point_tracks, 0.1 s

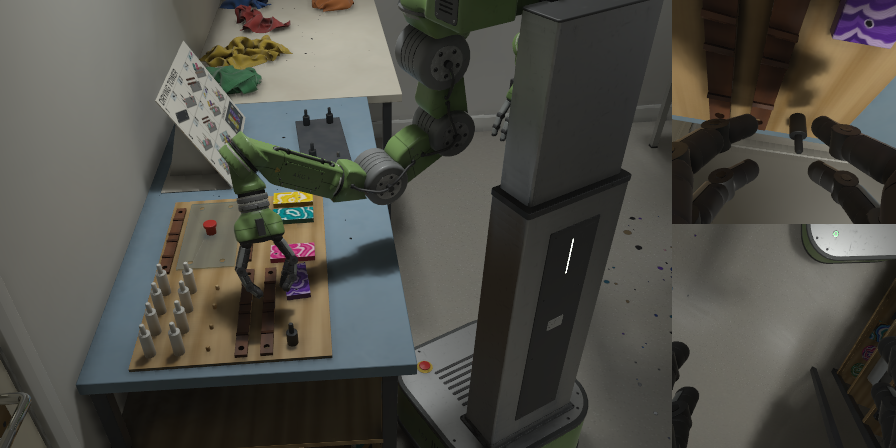R 535 -281 1826, 5 81 58, -88 31 -36, 126, tips 18 -74 147, 18 74 147, -18 74 147, -18 -74 147. L -125 119 1197, 19 98 10, 95 -21 21, 36, tips 18 26 147, 18 -26 147, -18 -26 147, -18 26 147. Base. Camera 887, -5 -81 -58
0: (523.3, 88.4, 1.756)
1: (537.1, 120.7, 1.852)
2: (498.2, 133.3, 1.800)
3: (0.018, -0.074, 0.147)
4: (0.018, 0.074, 0.147)
5: (-0.018, 0.074, 0.147)
6: (-0.018, -0.074, 0.147)
10: (257.0, 224.0, 1.185)
11: (284.1, 281.9, 1.203)
12: (255.3, 288.6, 1.191)
13: (0.018, 0.026, 0.147)
14: (0.018, -0.026, 0.147)
15: (-0.018, -0.026, 0.147)
16: (-0.018, 0.026, 0.147)
base: (0.000, 0.000, 0.000)

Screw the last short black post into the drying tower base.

0: (523.4, 88.4, 1.755)
1: (537.2, 120.7, 1.852)
2: (498.3, 133.3, 1.799)
10: (265.4, 236.0, 1.157)
11: (296.0, 293.2, 1.177)
12: (267.5, 302.2, 1.161)
13: (0.018, 0.027, 0.146)
15: (-0.018, -0.025, 0.146)
